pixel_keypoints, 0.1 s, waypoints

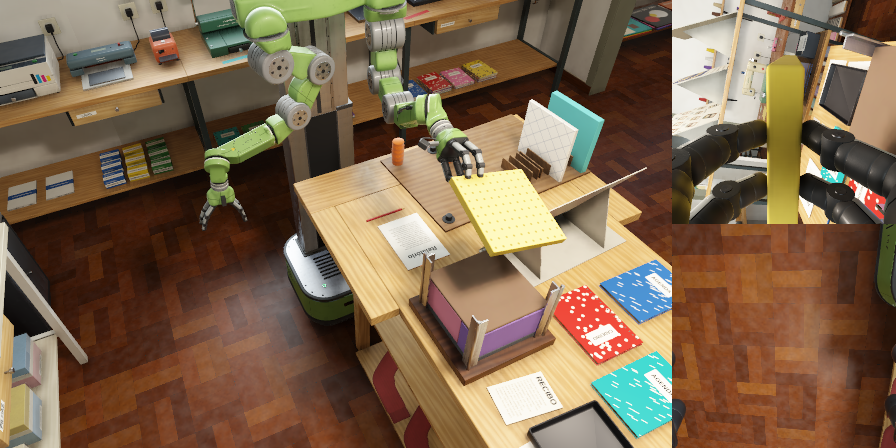R -407 -15 1845, -6 76 65, 91 -22 34, 126, tips 18 -74 147, 18 74 147, -18 74 147, -18 -74 147. L 331 -113 1259, 31 79 -52, -23 60 77, 16, tips 19 16 146, 18 -16 146, -18 -16 145, -18 16 145. Base. Camera 2070, -6 -71 -70

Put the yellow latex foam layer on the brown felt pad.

R384453500t500500500i500500500m500500500r500500500 L605394491624450487627442495t500495498i500510496m500509496r500490497 B500500500
